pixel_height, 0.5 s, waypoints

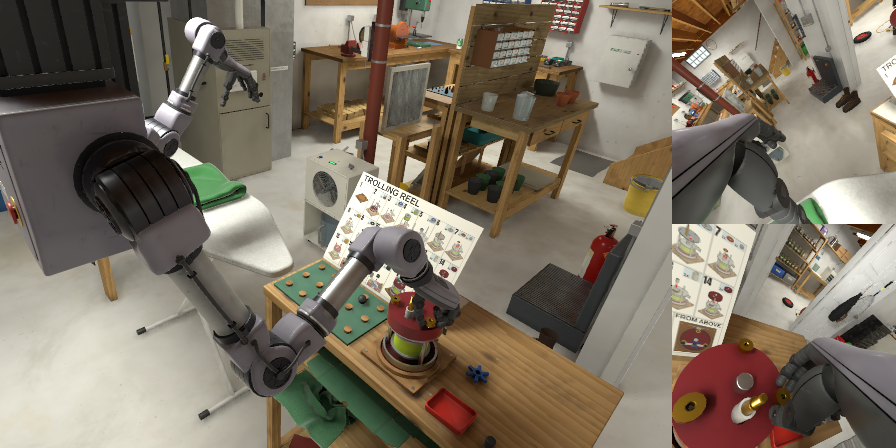R 252 645 711, -1 100 -3, 99 1 14, 25, tips 15 26 124, 22 67 125, 5 66 125, -11 40 66, -27 38 60. L -273 389 1380, 0 100 0, -73 0 -68, 96, tips 15 12 123, 26 -105 124, 5 -106 125, -16 -106 122, -40 -102 103. Base. Camera 805, 4 51 86, 100 -7 0

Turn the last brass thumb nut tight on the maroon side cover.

R429319161502370501499t500500500i500500500m500499500r500500500l500500500 L239100415t500500500 B500500500
